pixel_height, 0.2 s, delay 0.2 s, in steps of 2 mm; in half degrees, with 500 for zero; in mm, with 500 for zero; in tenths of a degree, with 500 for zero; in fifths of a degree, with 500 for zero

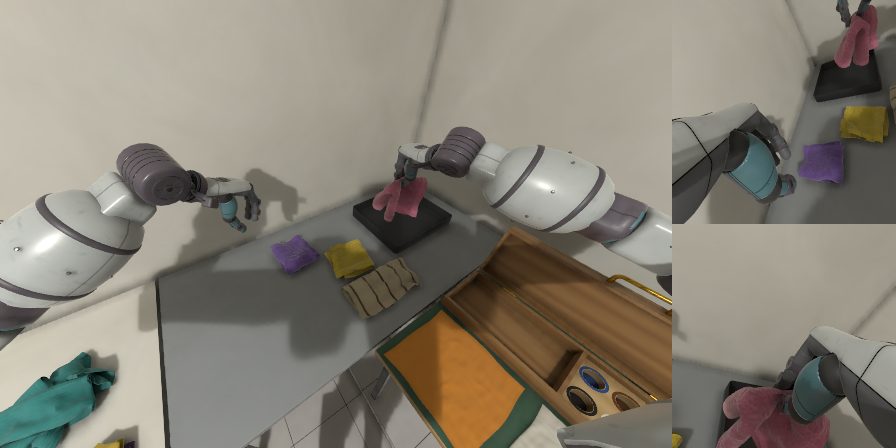R 213 384 646, -7 94 33, -16 -34 93, 1, tips 15 41 153, 30 60 154, 8 66 156. L -247 409 465, 3 100 8, -35 9 -93, 25, tips 21 -36 153, 30 -81 155, 6 -81 154. Base. Head -10 42. Camera 1514, 0 67 74, 100 0 0

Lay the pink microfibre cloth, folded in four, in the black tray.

R400177566500500500499t510537486i498478489m500483491 L246220553500500500499t500501500i500500500m500500500 B543504451
